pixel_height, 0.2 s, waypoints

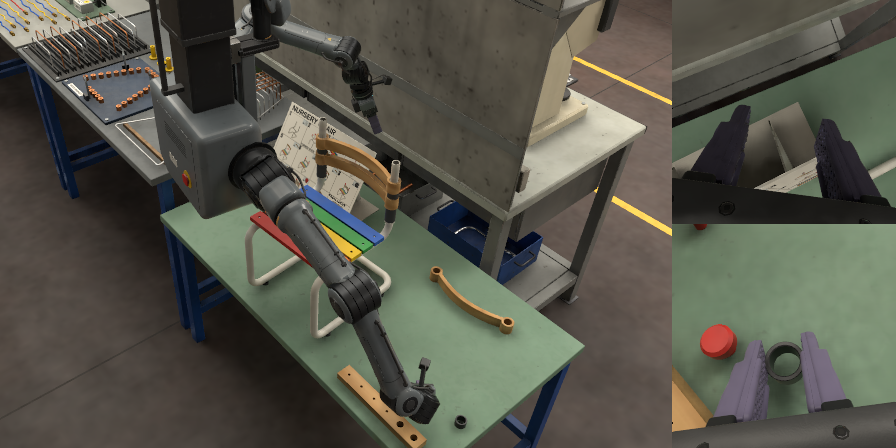R 251 1557 1122, 0 66 75, 100 0 -1, 29. L 171 1269 1951, 37 93 4, 14 -1 -99, 55. Base. Camera 1593, 2 66 75, 100 -3 0

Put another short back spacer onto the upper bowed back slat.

R414373073500500500471 L375124324 B499500500
